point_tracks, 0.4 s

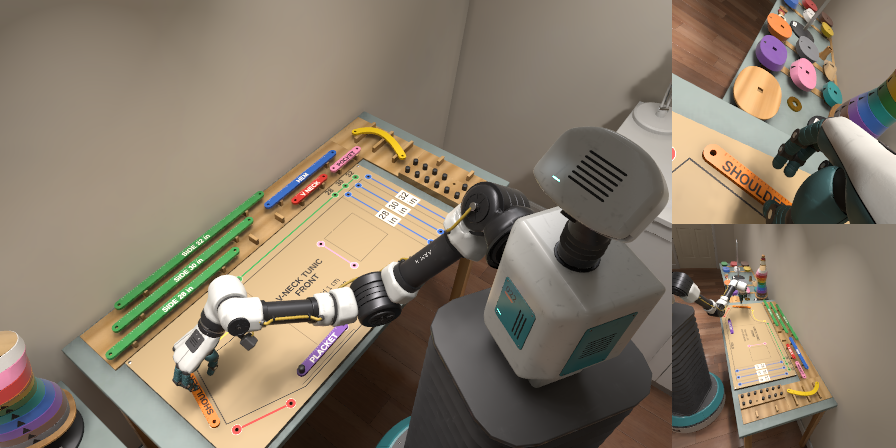R -298 338 1262, -3 68 73, -76 46 -46, 31, tips 15 24 124, 24 70 125, 7 70 126, -10 40 66, -22 39 59. Base. Camera 1248, 0 -66 -75
0: (191.6, 348.0, 1.174)
1: (210.0, 369.7, 1.274)
2: (190.0, 383.0, 1.251)
3: (0.015, 0.024, 0.124)
4: (0.024, 0.070, 0.125)
5: (0.007, 0.070, 0.126)
6: (-0.010, 0.040, 0.066)
7: (-0.022, 0.039, 0.059)
base: (0.000, 0.000, 0.000)

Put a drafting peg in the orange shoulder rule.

0: (192.0, 347.2, 1.175)
1: (210.3, 368.9, 1.275)
2: (190.2, 382.3, 1.252)
4: (0.024, 0.069, 0.125)
5: (0.007, 0.070, 0.125)
7: (-0.021, 0.039, 0.059)
base: (-0.022, -0.024, -0.067)
